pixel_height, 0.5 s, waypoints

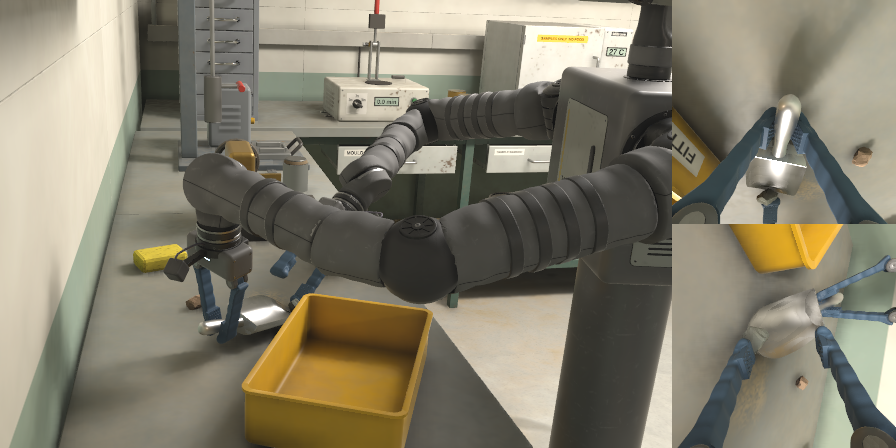R -55 496 1150, -51 59 -63, -37 -81 -45, 72. L -158 519 1015, -2 98 18, -76 -13 64, 12. Camera 557, 1 32 95, 100 -4 0

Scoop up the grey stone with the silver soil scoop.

R288282063500500500499 L219333029504501497488
